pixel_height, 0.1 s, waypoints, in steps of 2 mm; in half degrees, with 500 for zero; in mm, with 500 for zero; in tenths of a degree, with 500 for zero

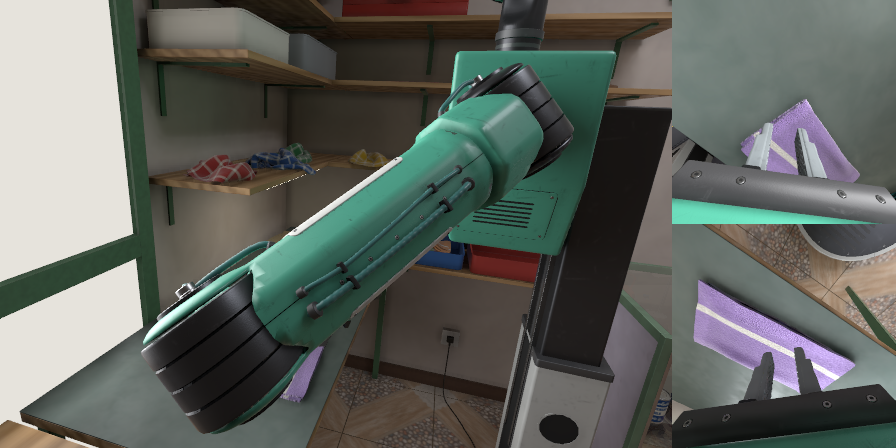R -12 503 773, -27 96 12, 41 22 -88, 25. L -128 504 656, -10 97 21, -48 -24 84, 28. Base. Camera 1387, 1 28 96, 100 -5 0

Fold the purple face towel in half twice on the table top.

R317338442496512495500 L256363442496514492500 B500499500
